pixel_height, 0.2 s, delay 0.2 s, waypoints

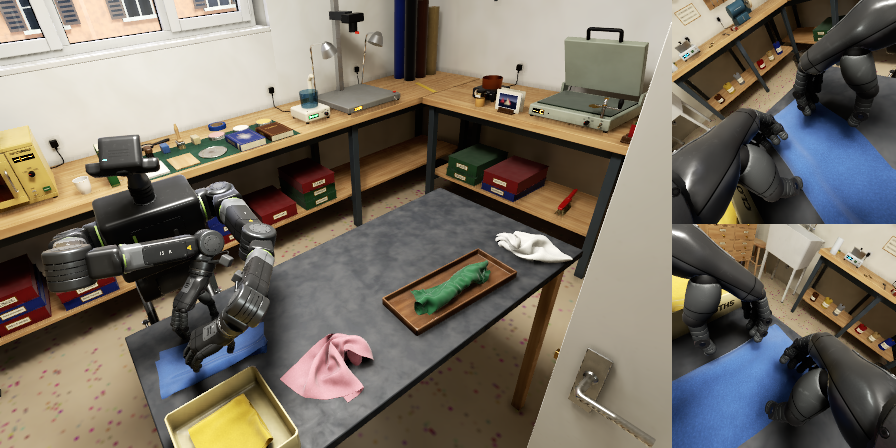R -405 760 724, 15 97 -18, -64 -5 -77, 56, tips 15 11 124, 21 82 125, 4 82 125, -13 83 122, -28 85 109. L -354 761 646, -10 97 22, 98 5 21, 56, tips 15 -11 124, 21 -82 125, 4 -83 125, -13 -83 122, -27 -85 109. Base. Camera 823, -4 54 84, 100 8 0

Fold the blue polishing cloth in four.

R198328064500499500499t500501500i500499500m500499500r500500500l500500500 L210352062500500500499t500499500i500500500m500501500r500500500l500500500 B500516490
